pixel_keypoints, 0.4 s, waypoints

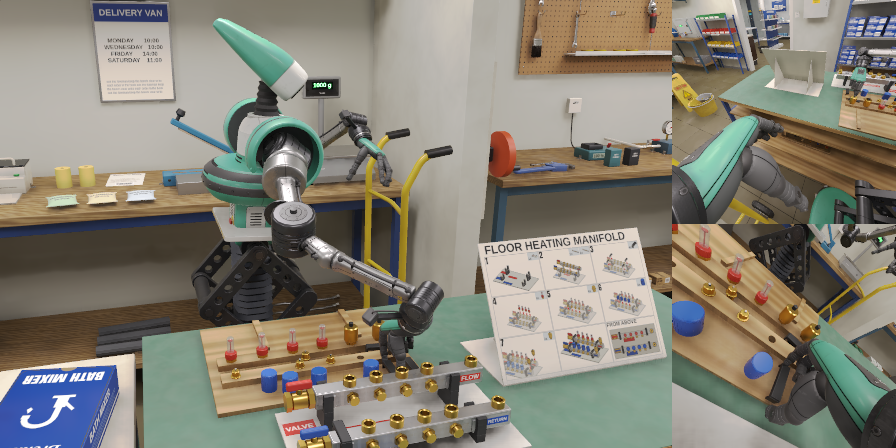R 118 300 1307, -1 95 31, -30 -30 91, 45, tips 15 5 124, 15 88 126, 6 44 74, -10 40 66, -22 39 59. L 93 -138 1898, -26 95 -19, -86 -14 50, 96, tips 15 12 123, 21 -106 124, 4 -106 125, -13 -107 122, -28 -104 102. Base. Camera 724, 1 -95 -31

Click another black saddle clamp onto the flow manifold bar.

R557634500560721503550701497t500507500i500494500m500500499r500500500l500500500 L539377500
